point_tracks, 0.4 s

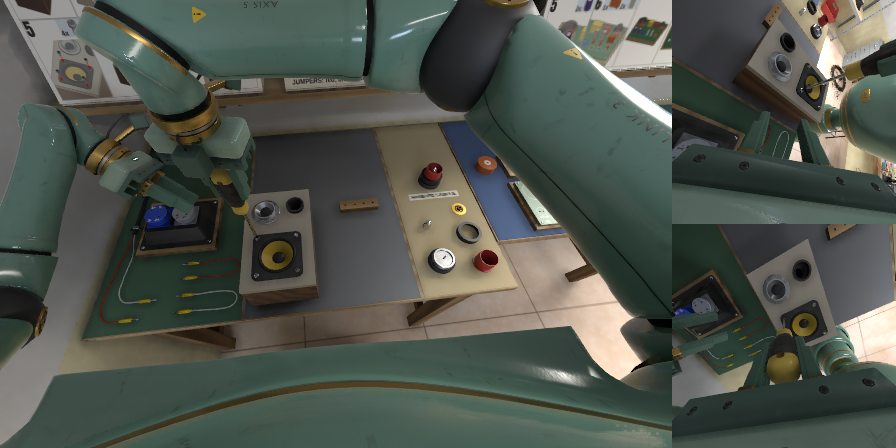R -168 -55 401, 0 51 86, 99 9 -6, 31. L -299 -45 502, 72 50 48, 27 43 -86, 40. Base. Head -5 59. Camera 596, 0 -51 -86
0: (193.8, 125.1, 0.298)
1: (214.9, 187.3, 0.402)
2: (245.9, 189.9, 0.399)
10: (119.3, 164.3, 0.445)
11: (183.1, 206.4, 0.477)
12: (190.3, 195.8, 0.528)
base: (0.000, 0.000, 0.000)
head: (-0.085, 1.036)

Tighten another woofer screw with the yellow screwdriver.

0: (190.1, 126.2, 0.296)
1: (222.2, 193.6, 0.395)
2: (232.7, 185.7, 0.403)
10: (119.4, 164.3, 0.445)
11: (183.1, 206.5, 0.477)
12: (190.4, 195.8, 0.528)
